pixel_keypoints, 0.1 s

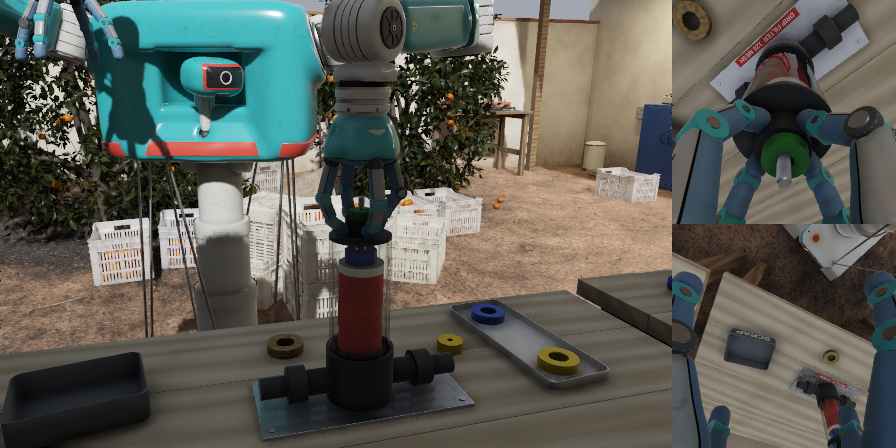R -389 -250 782, 0 96 27, 100 1 -5, 126, tips 0 -73 123, 72 0 123, 0 72 123, -72 0 123. L 29 1 621, 0 96 27, 93 -9 35, 28, tips 0 21 122, 21 0 122, 0 -21 122, -20 0 121. Base. Camera 386, 0 -97 -26

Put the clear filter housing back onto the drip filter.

R223125500 L525345501536499497511504505t500469478i458500464m500541465r540500467 B500500500
